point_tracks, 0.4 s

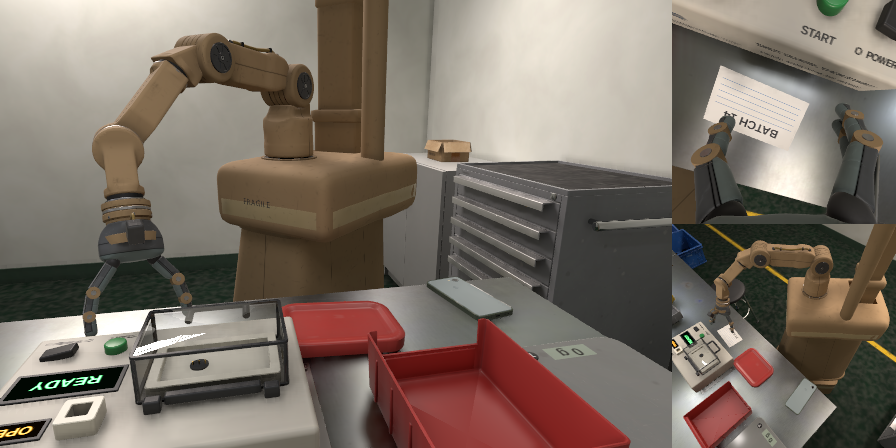R -255 120 552, 17 98 -8, -83 10 -54, 102, tips 0 -59 122, 10 58 123, -10 58 123. Camera 308, 0 -97 -26
0: (128.1, 224.9, 0.561)
1: (187.9, 305.4, 0.585)
2: (86.5, 326.0, 0.519)
3: (0.000, -0.059, 0.122)
4: (0.010, 0.058, 0.123)
5: (-0.010, 0.058, 0.123)

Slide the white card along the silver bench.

0: (143.3, 225.8, 0.564)
1: (203.5, 303.6, 0.597)
2: (107.4, 327.4, 0.524)
